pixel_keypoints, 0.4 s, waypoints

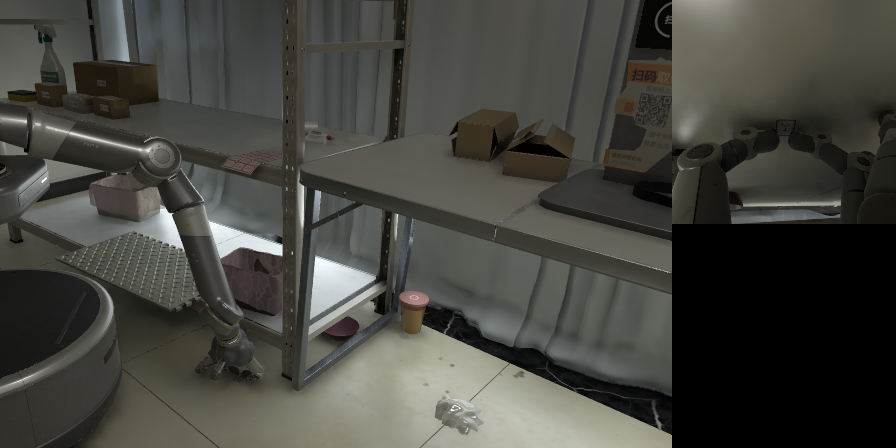R -262 414 1545, 5 71 70, -92 -24 31, 9, tips 0 -18 157, 30 116 164, 0 15 159, -30 112 168. Camera 957, 3 -93 -36

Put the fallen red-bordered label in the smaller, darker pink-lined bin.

R397687501408724502401720500t500501500i500497502m500499500r500506496
